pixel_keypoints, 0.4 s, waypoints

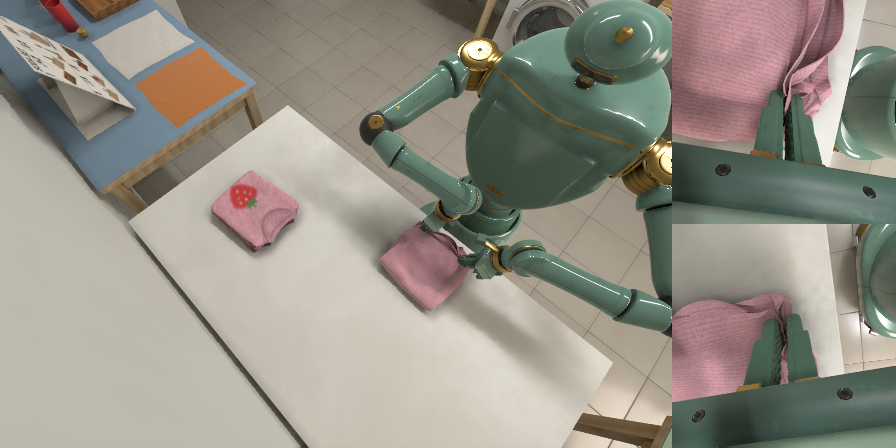R 280 6 1011, -18 34 92, 70 -61 36, 7. L 378 106 962, -38 12 92, 70 -61 37, 4. Base. Camera 948, -2 -42 -91

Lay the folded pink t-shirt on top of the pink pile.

R607481502585508500592497504 L659550500631544505623559499
